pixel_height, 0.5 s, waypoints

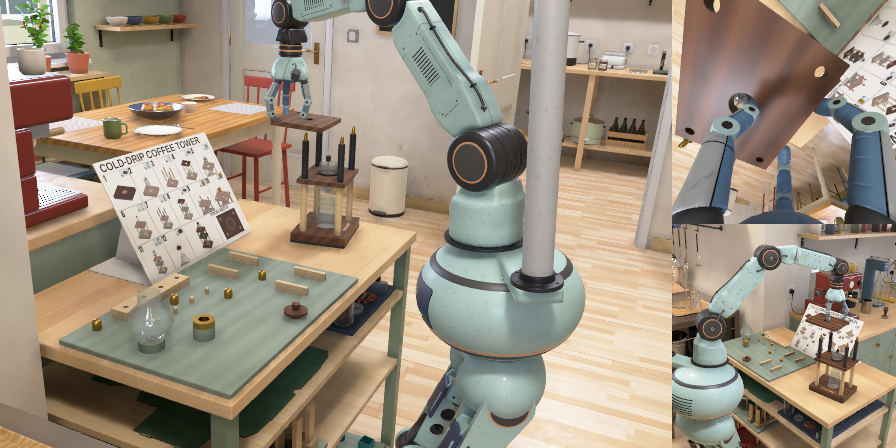R -105 316 1709, 0 100 0, -95 0 30, 69, tips 0 -37 155, 39 22 146, -39 23 147. Base. Camera 657, 1 33 94, 100 -4 0

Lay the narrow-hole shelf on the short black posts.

R311113335499495495485t500513498i498493499m504491499 B500500500
